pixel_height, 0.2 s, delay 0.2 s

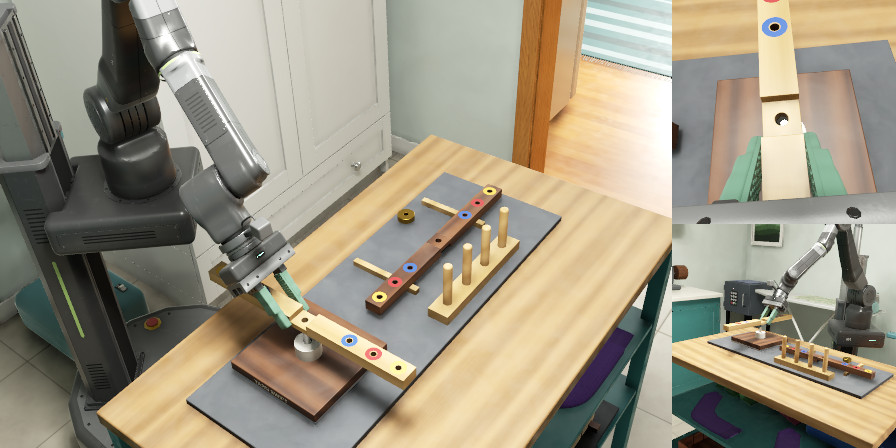R -138 902 900, 50 76 -42, -64 0 -77, 32. Camera 1013, -5 63 78, 100 8 0

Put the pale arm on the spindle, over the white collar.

R293318097500500500469
